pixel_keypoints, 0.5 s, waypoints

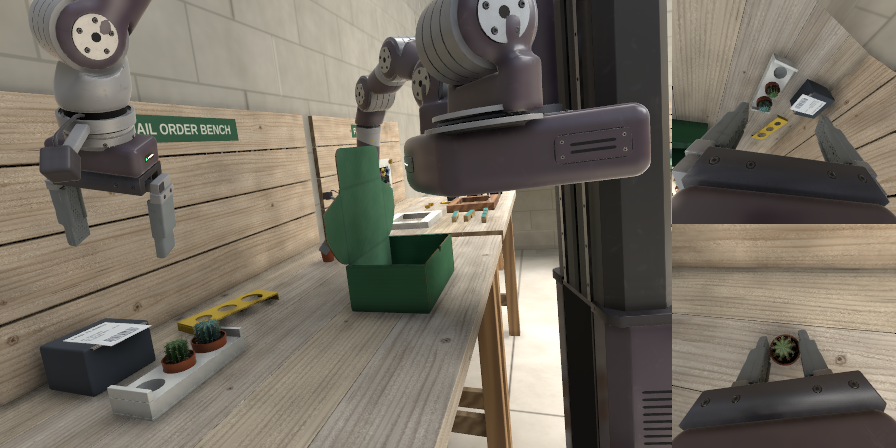R -31 72 1307, -55 80 21, 15 -16 98, 40. L -251 16 502, -9 85 52, -99 -13 4, 94. Base. Camera 301, -13 -98 -15

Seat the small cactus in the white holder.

R505462467481515466484510461 L267373501 B500500500
